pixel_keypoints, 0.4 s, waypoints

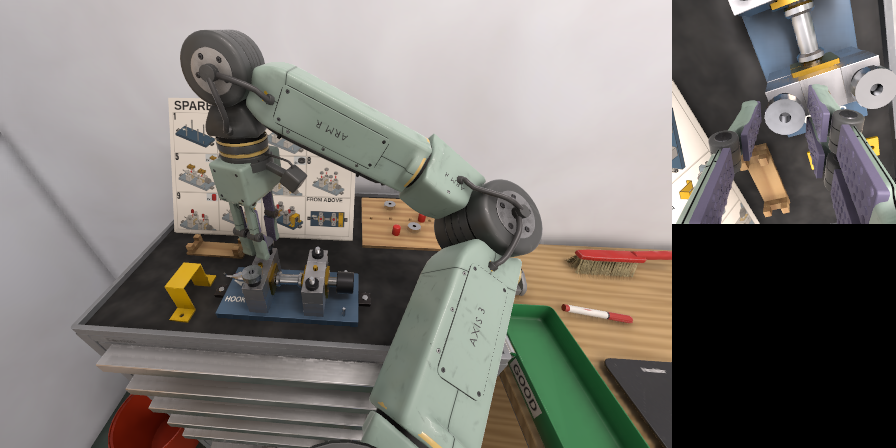R -121 24 431, -1 79 61, -39 56 -73, 35. Base. Camera 1348, 0 -79 -61

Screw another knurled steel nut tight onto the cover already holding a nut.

R412423499434511486421531514 B500500500
